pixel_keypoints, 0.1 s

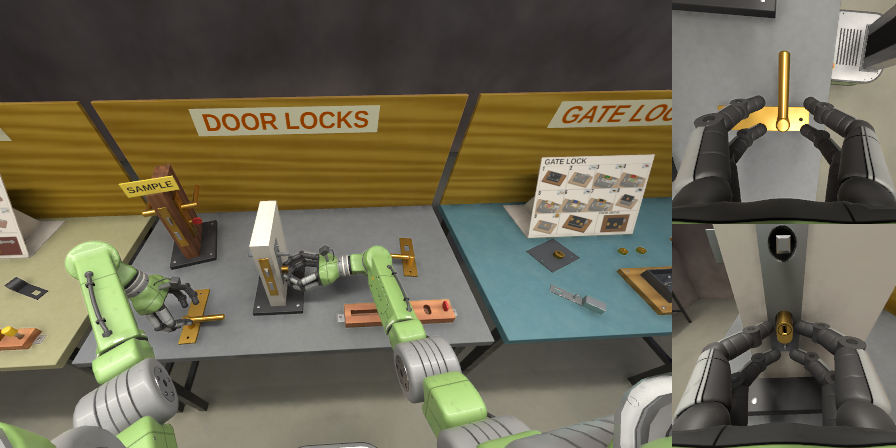R -138 144 761, -98 15 10, -3 -71 70, 22, tips 18 -18 145, 18 19 145, -18 14 146, -18 -12 145. L -406 239 706, 34 64 69, 10 70 -70, 42, tips 18 29 147, 18 -29 147, -18 -29 147, -18 29 147. Base. Head -3 45. Camera 758, 0 -71 -71

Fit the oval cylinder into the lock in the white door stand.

R496564499455589485458556518t500483501i500520501m500515501r500485501 L313600502345649497353613505t500500500i500500500m500500500r500500500 B500500500
